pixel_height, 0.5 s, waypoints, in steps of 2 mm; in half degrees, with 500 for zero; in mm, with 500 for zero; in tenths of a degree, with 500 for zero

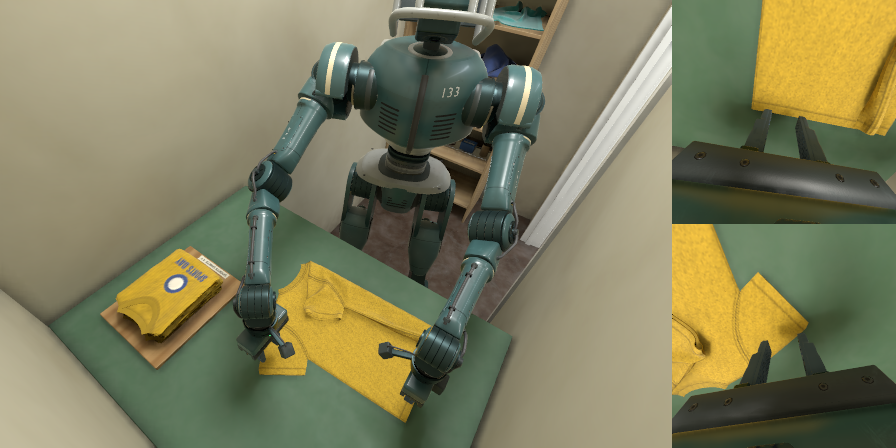R -133 792 336, -1 100 -1, -55 -1 -84, 38. L 196 794 250, -1 100 -1, 55 1 84, 35. Base. Camera 1633, 2 73 68, 100 -3 0

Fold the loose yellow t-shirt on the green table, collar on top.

R267347421500500500500 L413388420500500500500 B500500500
